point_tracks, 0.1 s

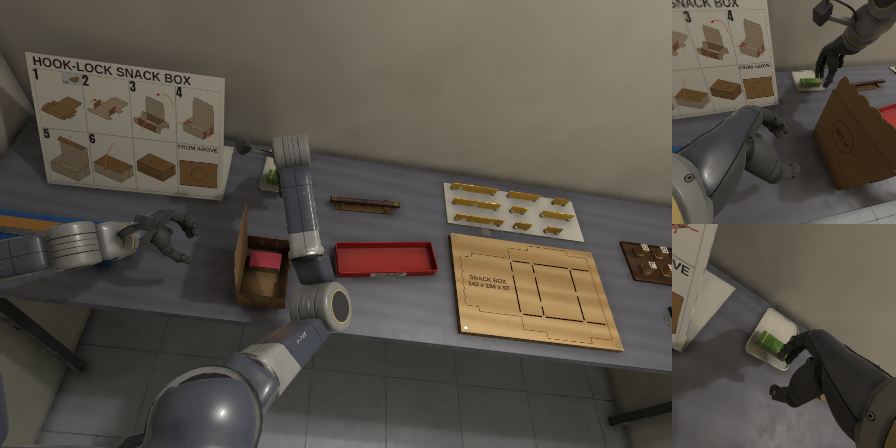R -127 -99 1027, -20 61 77, 12 -76 64, 43, tips 15 18 125, 24 76 126, 6 76 126, -10 40 66, -22 39 59. L -304 43 852, 46 51 73, 7 80 -60, 50, tips 15 -14 125, 24 -79 126, 6 -80 125, -10 -41 66, -21 -39 60. Base. Camera 884, 15 -56 -82
0: (289.2, 146.6, 0.935)
1: (281.1, 192.2, 1.006)
2: (286.1, 174.4, 1.047)
3: (0.015, 0.018, 0.125)
4: (0.024, 0.076, 0.126)
5: (0.006, 0.076, 0.126)
6: (-0.010, 0.040, 0.066)
7: (-0.022, 0.039, 0.059)
10: (140.6, 213.6, 0.765)
11: (185.0, 258.5, 0.831)
12: (189.8, 230.3, 0.873)
13: (0.015, -0.014, 0.125)
14: (0.024, -0.079, 0.126)
15: (0.006, -0.080, 0.125)
16: (-0.010, -0.041, 0.066)
17: (-0.021, -0.039, 0.060)
base: (0.000, 0.000, 0.000)

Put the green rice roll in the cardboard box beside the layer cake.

0: (288.4, 134.5, 0.959)
1: (280.7, 179.4, 1.032)
2: (286.1, 162.1, 1.072)
3: (0.015, 0.017, 0.125)
7: (-0.022, 0.039, 0.060)
10: (140.6, 213.8, 0.765)
11: (185.0, 258.7, 0.831)
12: (189.8, 230.6, 0.873)
13: (0.015, -0.015, 0.125)
